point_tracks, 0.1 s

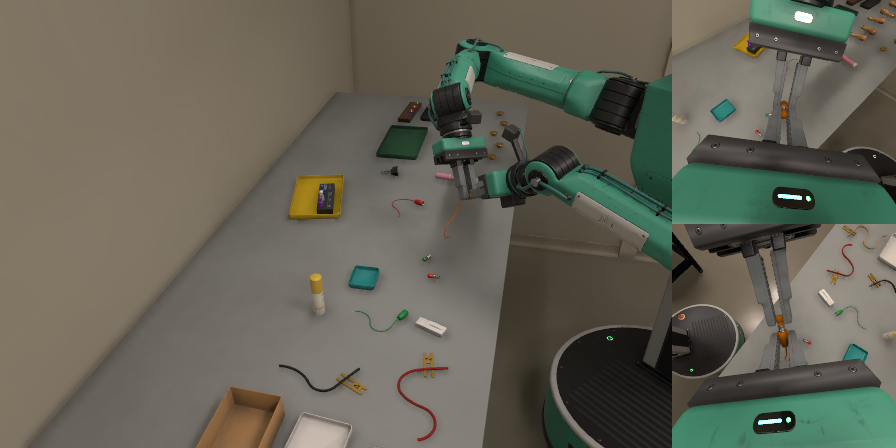R 285 -65 1232, 16 98 -11, -91 10 -40, 13. L 301 -65 1197, -39 14 91, 91 -10 41, 9. Camera 832, -7 -83 -55
0: (456.8, 139.3, 1.245)
1: (473.2, 192.2, 1.239)
2: (460.8, 193.5, 1.225)
10: (517.3, 179.9, 1.088)
11: (484.0, 191.4, 1.203)
12: (472.7, 192.5, 1.191)

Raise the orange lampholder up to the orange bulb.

0: (456.9, 139.2, 1.245)
1: (471.0, 192.3, 1.236)
2: (463.4, 193.1, 1.227)
10: (517.1, 180.1, 1.088)
11: (482.0, 191.7, 1.202)
12: (474.2, 192.5, 1.193)
